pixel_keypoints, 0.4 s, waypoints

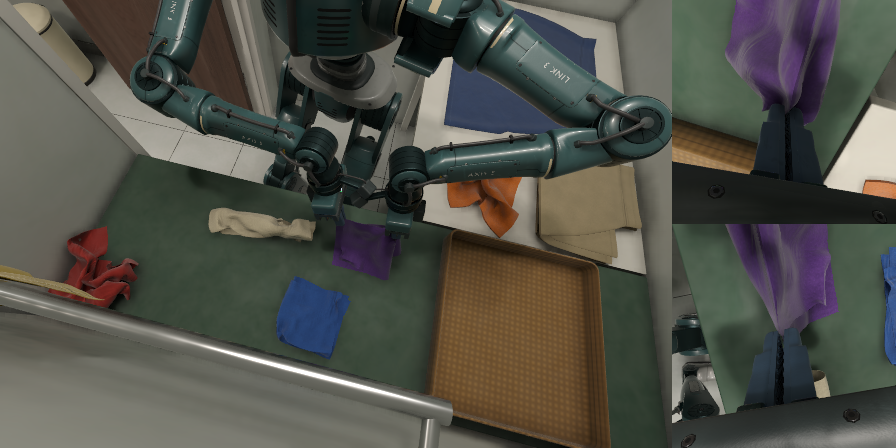R 9 -12 696, 20 55 81, -21 83 -51, 3. L 136 18 690, 8 52 85, 23 -84 49, 2. Base. Camera 1530, 5 -36 -93

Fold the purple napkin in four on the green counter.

R487447435501494445498512437 L565480427560521439559530443 B500500500
